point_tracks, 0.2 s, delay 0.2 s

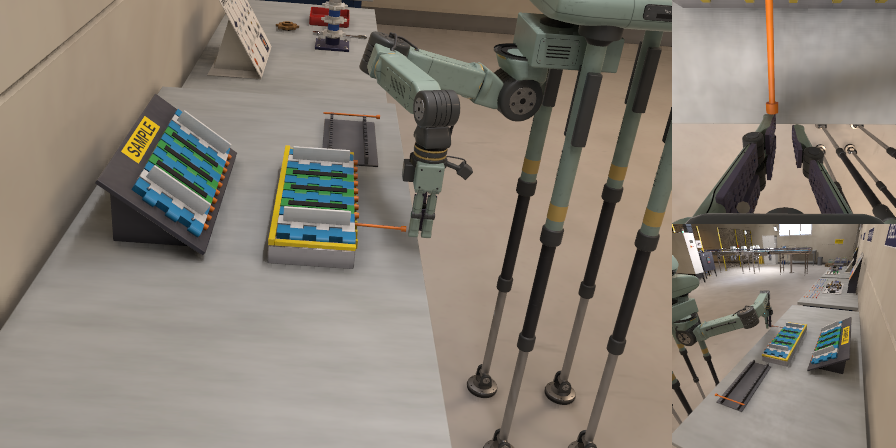R 167 3 1562, -8 88 47, 1 -47 88, 18. Base. Camera 769, 7 -88 -47
0: (426.6, 169.5, 1.506)
1: (419.6, 229.0, 1.545)
2: (418.0, 220.0, 1.579)
base: (0.000, 0.000, 0.000)

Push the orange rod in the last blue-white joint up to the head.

0: (393.7, 166.4, 1.507)
1: (387.5, 225.9, 1.546)
2: (386.6, 217.0, 1.580)
